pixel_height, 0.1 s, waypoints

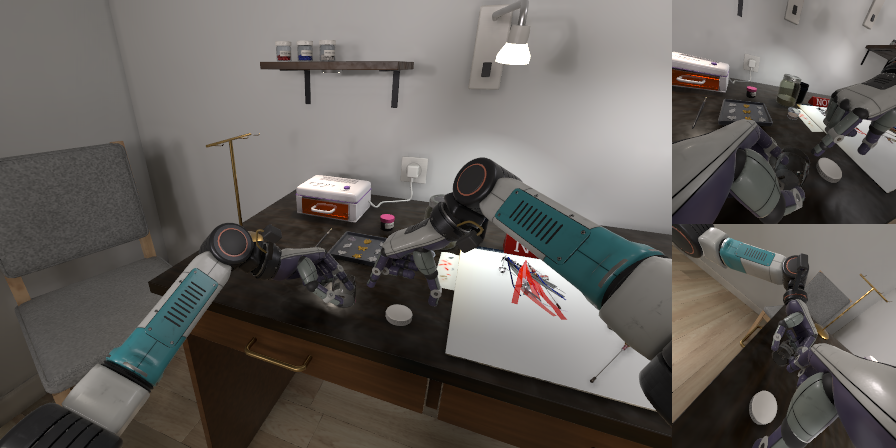R 112 350 492, 0 100 0, -90 0 43, 61, tips 15 -7 122, 16 102 119, 6 36 87, -8 31 78, -18 32 70. L 12 375 524, 73 60 -33, -41 0 -91, 16, tips 17 -20 122, 16 -69 123, 7 -33 70, -8 -29 64, -17 -31 57. Camera 410, 0 42 91, 100 0 0

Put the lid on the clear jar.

R399301034500500500482t500514499i500487503m500499499r500500500l500500501 L343290034500500500485t501463485i505539485m500501500r500500499l501500501
